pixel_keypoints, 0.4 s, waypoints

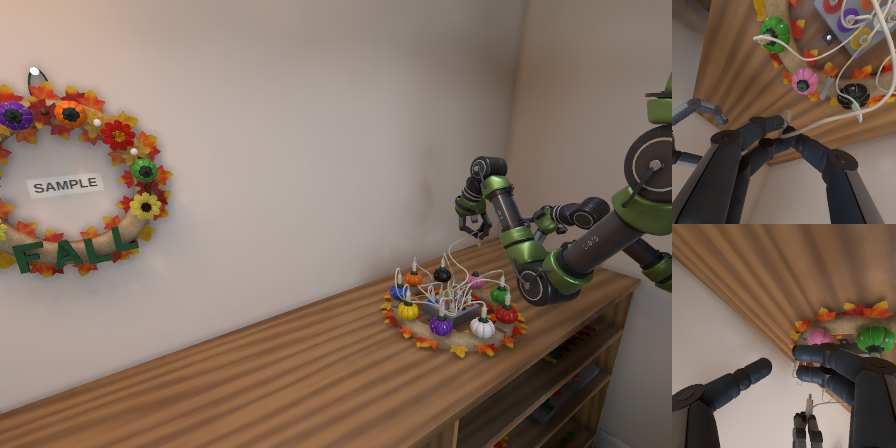R 610 57 1185, -53 61 59, -3 68 -73, 22, tips 0 -20 129, 12 19 130, -12 19 131. L 460 32 1136, 40 78 49, -89 19 42, 0, tips 0 5 144, 12 -9 146, -12 2 144. Base. Camera 630, -3 -95 -31

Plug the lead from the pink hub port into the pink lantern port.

R703479541683519531692530519t500501500i500500500m500500500 L634472533635522517642521517t500476486i500522489m500514492 B500500500
